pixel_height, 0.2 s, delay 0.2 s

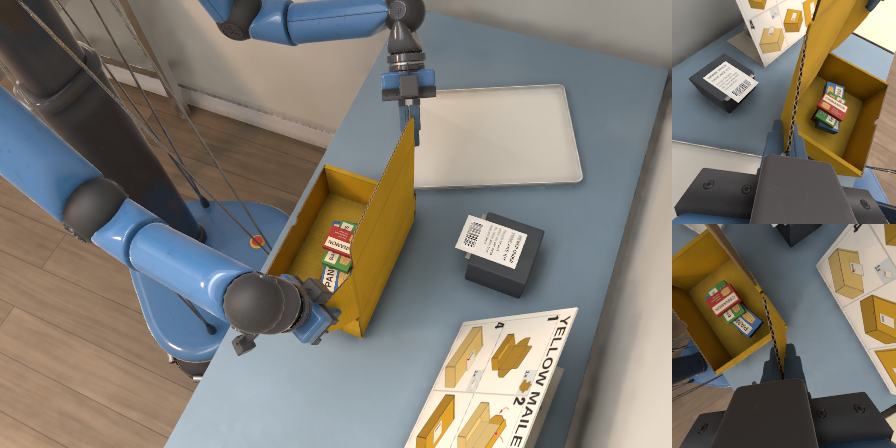R -99 903 332, 31 91 27, 65 0 -76, 7. L 49 923 666, 2 64 -77, -100 1 -2, 7. Base. Camera 1123, -8 88 47, 100 10 0

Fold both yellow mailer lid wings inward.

R321301217500541501493 L398143199500459501493 B500500500
